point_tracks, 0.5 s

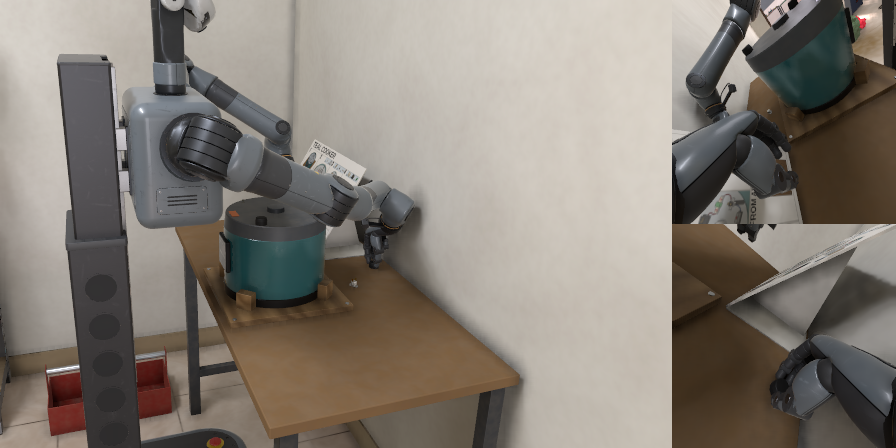R 107 104 1738, -4 94 34, -29 -33 90, 18, tips 16 28 124, 25 63 125, 6 63 124, -14 42 57. L -143 -29 1798, -4 94 33, -52 -30 80, 29, tips 17 -24 123, 26 -70 125, 6 -69 124, -13 -40 67. Base. Camera 682, 5 -94 -33
0: (375.3, 219.8, 1.697)
1: (375.1, 262.4, 1.721)
2: (370.4, 257.2, 1.755)
3: (0.016, 0.028, 0.124)
4: (0.025, 0.063, 0.125)
5: (0.006, 0.063, 0.124)
6: (-0.014, 0.042, 0.057)
10: (286.9, 173.2, 1.758)
11: (282.5, 210.5, 1.818)
12: (290.2, 215.4, 1.779)
13: (0.017, -0.024, 0.123)
14: (0.026, -0.070, 0.125)
15: (0.006, -0.069, 0.124)
16: (-0.013, -0.040, 0.067)
base: (0.000, 0.000, 0.000)

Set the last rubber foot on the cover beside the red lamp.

0: (375.2, 207.1, 1.685)
1: (374.1, 249.2, 1.714)
2: (371.0, 246.1, 1.735)
3: (0.019, 0.046, 0.119)
4: (0.024, 0.053, 0.122)
5: (0.006, 0.057, 0.122)
6: (-0.013, 0.042, 0.057)
10: (286.9, 173.3, 1.759)
11: (282.5, 210.6, 1.818)
12: (290.3, 215.5, 1.779)
14: (0.026, -0.069, 0.125)
